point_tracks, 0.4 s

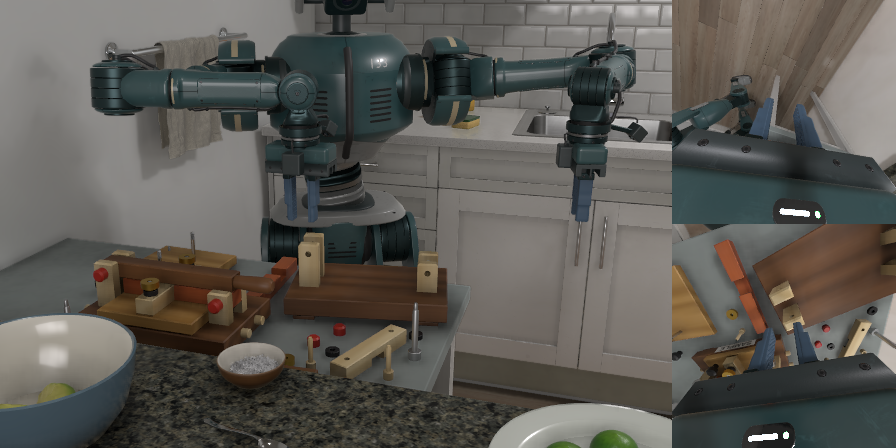R -57 -18 1269, 1 95 31, 94 9 -32, 27. L 413 -22 1260, 1 95 31, -13 31 -94, 29. Base. Camera 543, -1 -95 -31
0: (299.5, 143.1, 1.232)
1: (288.8, 211.2, 1.277)
2: (314.4, 213.5, 1.262)
10: (585.9, 140.0, 1.223)
11: (581.7, 214.2, 1.236)
12: (576.6, 205.7, 1.283)
base: (0.000, 0.000, 0.000)

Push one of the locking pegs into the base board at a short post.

0: (240.0, 156.9, 1.235)
1: (231.8, 223.7, 1.282)
2: (255.2, 227.2, 1.263)
10: (585.7, 140.0, 1.223)
11: (581.7, 214.2, 1.236)
12: (576.6, 205.7, 1.283)
